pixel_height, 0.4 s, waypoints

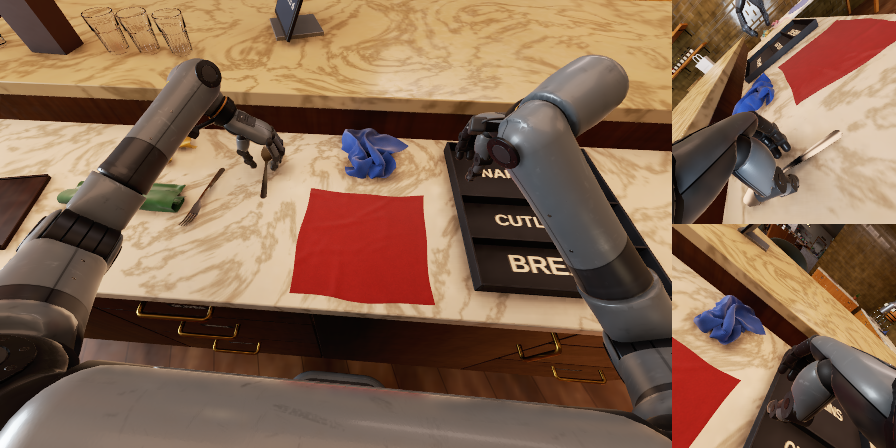R 259 369 393, 0 100 -1, 8 1 100, 41, tips 17 18 124, 26 75 124, 6 75 124, -15 75 121. L -186 481 514, -2 100 1, -100 -2 -5, 34, tips 17 -21 123, 26 -72 125, 6 -72 124, -15 -73 121. Base. Head 5 56. Camera 510, 0 83 56, 100 0 0

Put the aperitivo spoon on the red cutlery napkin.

R467163142500500500499i500500500r500500500 L264166014500500500499t500500500i500500500m500500500r500500500 B500500500
